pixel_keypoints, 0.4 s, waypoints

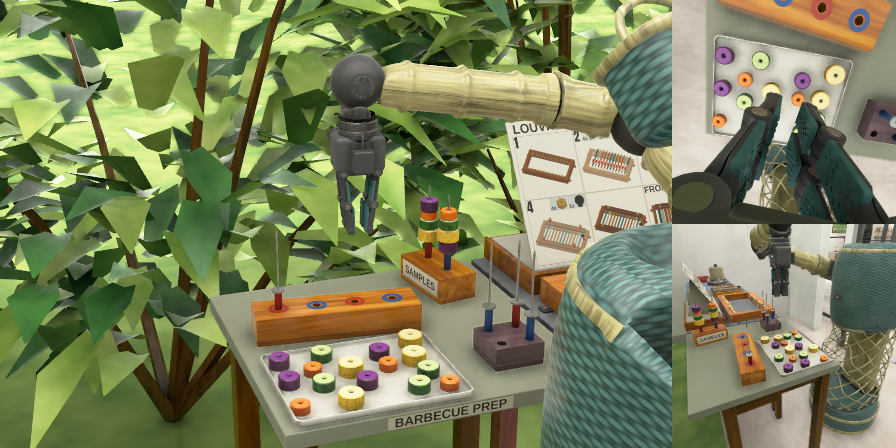R 35 -8 1793, 1 93 36, 98 -8 18, 17. Camera 891, -1 -94 -35

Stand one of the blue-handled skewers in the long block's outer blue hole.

R602384528590486526611484526
